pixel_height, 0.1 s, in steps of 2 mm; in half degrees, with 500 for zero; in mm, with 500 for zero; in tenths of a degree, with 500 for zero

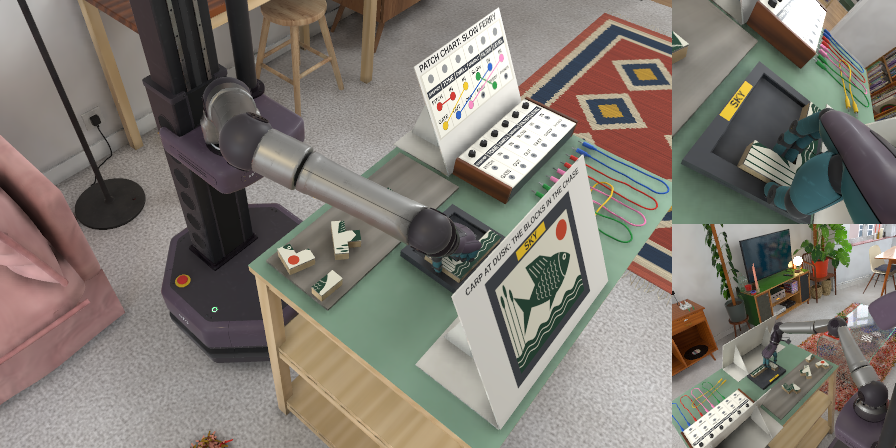R 232 938 699, 1 100 0, 71 -1 71, 30, tips 16 24 125, 25 69 126, 6 70 126, -10 43 56, -22 42 51. Base. Camera 1725, 0 76 65, 100 -1 0

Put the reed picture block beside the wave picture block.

R445260393500500500508t499496499i500506499m500504499r500498506l500498505 B500500500
